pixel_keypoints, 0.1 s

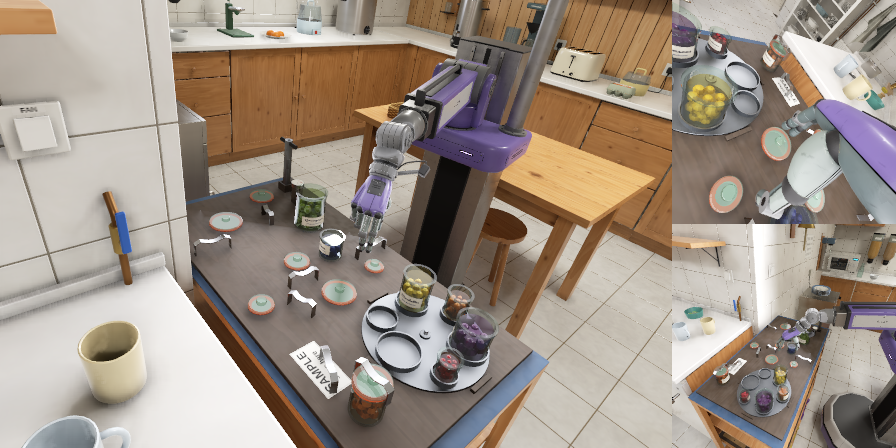R 83 28 973, -11 84 54, -37 47 -80, 84, tips 15 -2 122, 23 97 121, 7 97 123, -9 32 79, -18 32 70. Base. Camera 674, 11 -83 -54

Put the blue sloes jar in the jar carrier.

R524438532523488532509521529t500499500i500500500m500500500r500500499l500500501 B500500500
